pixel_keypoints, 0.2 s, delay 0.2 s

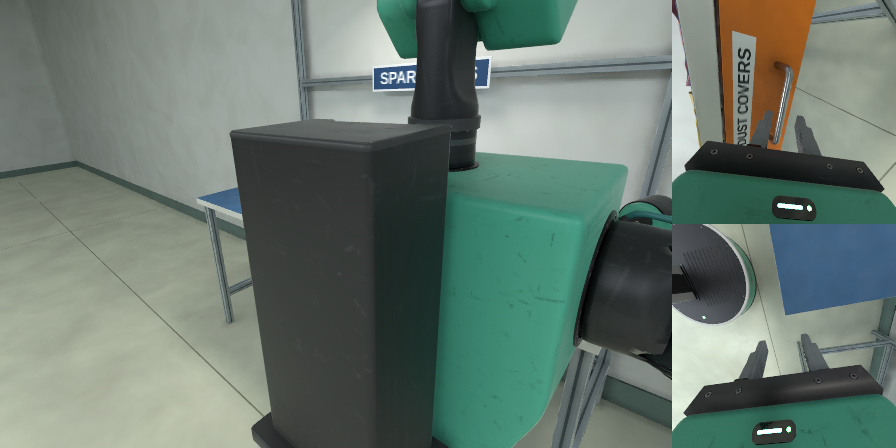R 556 183 714, 4 94 35, 69 -28 66, 50. L 264 286 971, 59 30 75, -35 93 -9, 34. Base. Camera 1332, -5 -93 -36

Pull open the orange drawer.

R798556500779651500786627500 L580653502595674502601645502
